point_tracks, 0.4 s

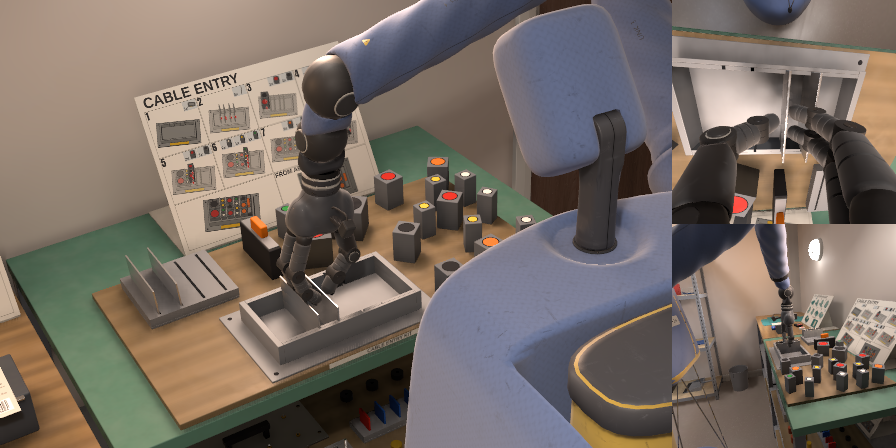R -27 99 1764, -2 87 49, -87 23 -44, 11, tips 0 -17 176, 15 16 178, -15 16 178. Camera 1972, -7 -85 -53
0: (319.4, 219.3, 1.705)
1: (326.7, 282.3, 1.771)
2: (309.8, 287.2, 1.757)
3: (0.000, -0.017, 0.176)
4: (0.015, 0.016, 0.178)
5: (-0.015, 0.016, 0.178)

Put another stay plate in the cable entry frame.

0: (311.1, 209.6, 1.699)
1: (319.9, 272.8, 1.766)
2: (300.8, 278.3, 1.751)
4: (0.015, 0.019, 0.179)
5: (-0.015, 0.021, 0.179)
